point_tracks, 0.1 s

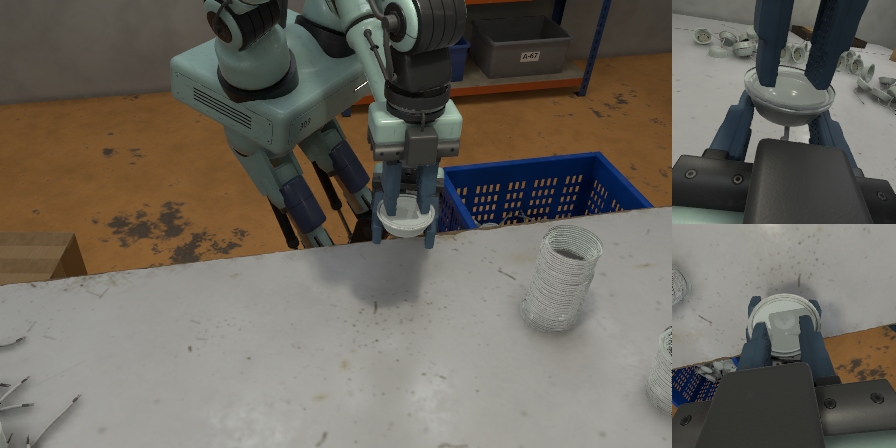R 85 -28 751, -1 79 61, -99 7 -10, 30. L 84 10 778, -14 60 -79, -99 -9 10, 54. Camera 630, 1 -79 -62
0: (414.2, 109.8, 0.677)
1: (426.1, 198.2, 0.754)
2: (385.5, 201.0, 0.749)
10: (407.1, 178.5, 0.872)
11: (373.3, 228.5, 0.781)
12: (432.5, 233.7, 0.774)

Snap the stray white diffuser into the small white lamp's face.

0: (413.2, 121.2, 0.686)
1: (425.0, 207.5, 0.762)
2: (384.8, 210.3, 0.757)
10: (407.2, 178.6, 0.872)
11: (377.2, 228.8, 0.781)
12: (428.5, 233.4, 0.774)
